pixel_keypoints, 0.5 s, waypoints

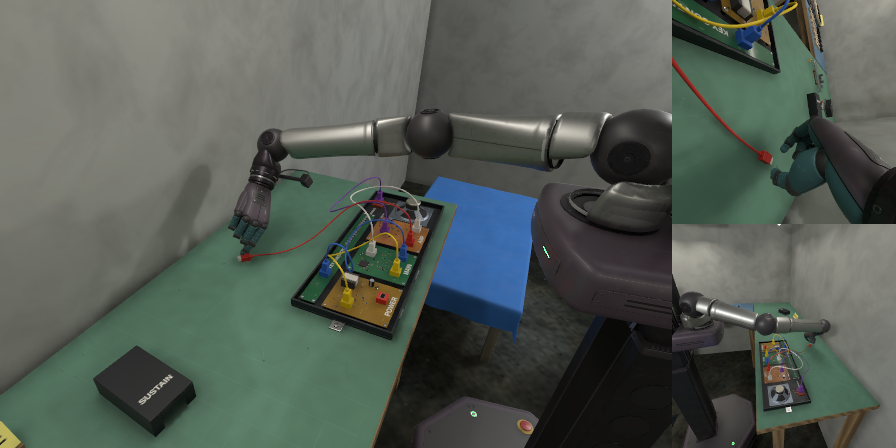R -208 46 882, -49 79 38, 21 52 -83, 15, tips 15 26 124, 15 68 125, 6 43 74, -10 40 66, -22 39 59. Base. Camera 557, 4 -85 -53

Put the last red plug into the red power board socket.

R444484544411534519415550515t500500500i500500500m500500500r500500500l501500500 B500500500
